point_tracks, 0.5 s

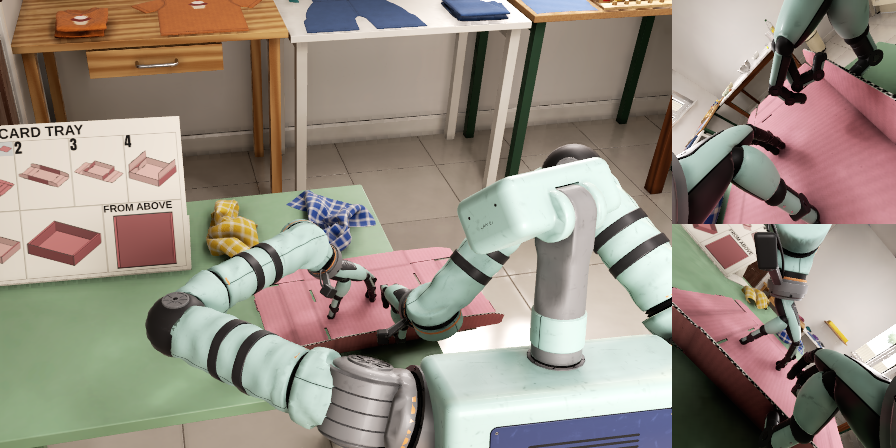R 96 173 1390, -10 64 77, -26 -76 60, 30, tips 13 9 91, 13 68 91, 5 37 63. L 29 151 1464, -2 81 59, -82 32 -47, 78, tips 13 6 105, 17 -84 105, 3 -85 105. Base. Camera 972, 3 -82 -57
0: (400.4, 281.4, 1.298)
1: (393.4, 332.5, 1.375)
2: (384.9, 308.8, 1.405)
3: (0.013, 0.009, 0.091)
4: (0.013, 0.068, 0.091)
5: (0.005, 0.037, 0.063)
10: (352.4, 253.1, 1.394)
11: (328.9, 313.6, 1.441)
12: (371.6, 294.2, 1.487)
13: (0.013, 0.006, 0.105)
14: (0.017, -0.084, 0.105)
15: (0.003, -0.085, 0.105)
base: (0.000, 0.000, 0.000)

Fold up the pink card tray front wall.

0: (403.0, 268.2, 1.330)
1: (396.7, 320.5, 1.404)
2: (388.4, 298.7, 1.434)
3: (0.013, 0.009, 0.090)
10: (352.4, 257.9, 1.401)
11: (328.6, 318.0, 1.447)
12: (370.6, 299.8, 1.492)
13: (0.013, 0.005, 0.105)
15: (0.005, -0.084, 0.107)
